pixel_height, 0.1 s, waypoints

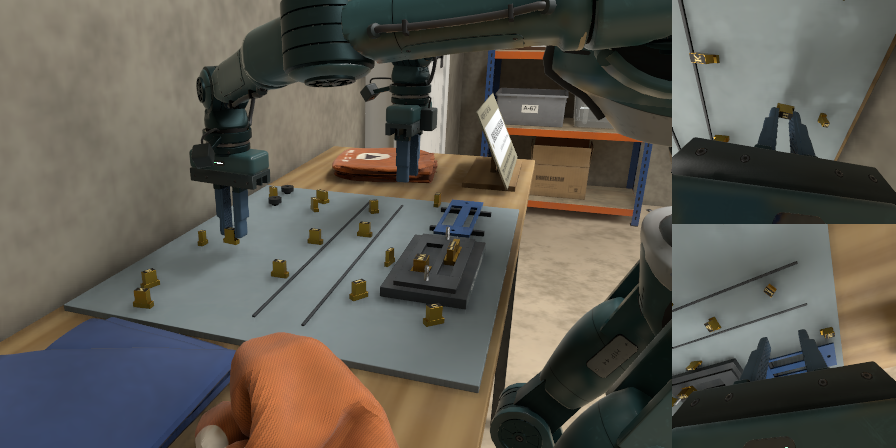R 124 265 1004, 0 100 0, 43 0 90, 40. L -159 306 836, -1 100 1, -90 -1 44, 16. Base. Camera 355, 0 34 94, 100 1 0

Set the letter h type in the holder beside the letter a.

R407171090500499500500 L252206086500500500495 B500500500
